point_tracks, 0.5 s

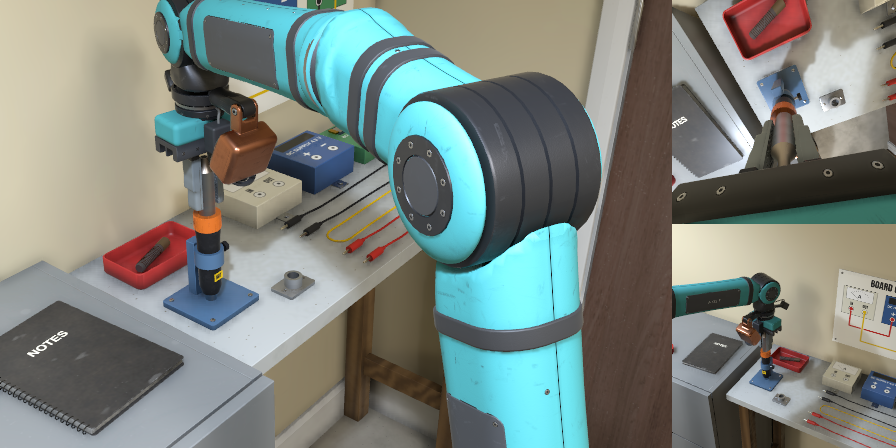R -168 -36 1177, -2 87 49, 72 -33 61, 22. Camera 723, 3 -87 -50
0: (200.5, 108.6, 1.118)
1: (191.6, 200.0, 1.165)
2: (218.2, 189.9, 1.190)

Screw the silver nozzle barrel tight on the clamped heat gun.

0: (200.1, 105.2, 1.116)
1: (180.6, 201.0, 1.152)
2: (227.9, 183.2, 1.198)
